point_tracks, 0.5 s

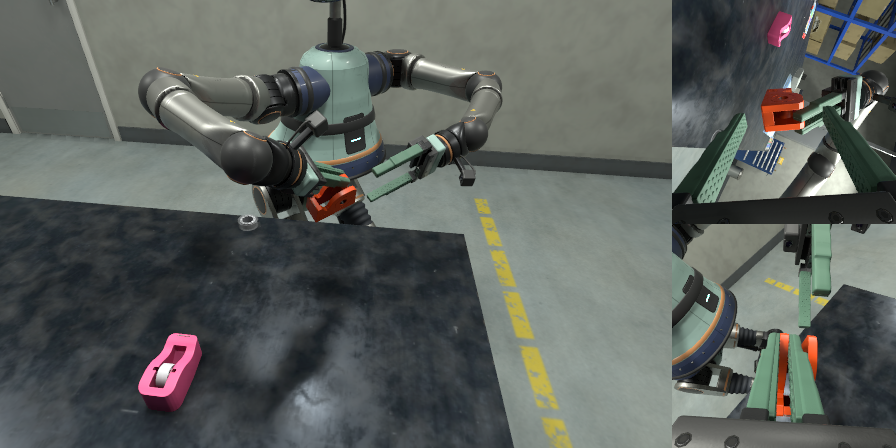R 8 -83 704, 55 2 84, 51 79 -35, 8. L 76 -75 730, -85 46 -25, 3 -43 -90, 80. Camera 554, 2 -80 -61
0: (297.3, 168.2, 0.603)
1: (335.2, 171.3, 0.709)
2: (343.3, 183.1, 0.699)
10: (426.7, 156.0, 0.760)
11: (379.3, 168.0, 0.685)
12: (372.5, 195.9, 0.775)

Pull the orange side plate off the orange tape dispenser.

0: (297.3, 168.3, 0.603)
1: (336.3, 173.1, 0.707)
2: (342.0, 181.4, 0.700)
10: (408.1, 166.7, 0.750)
11: (357.6, 179.8, 0.675)
12: (353.1, 206.3, 0.766)
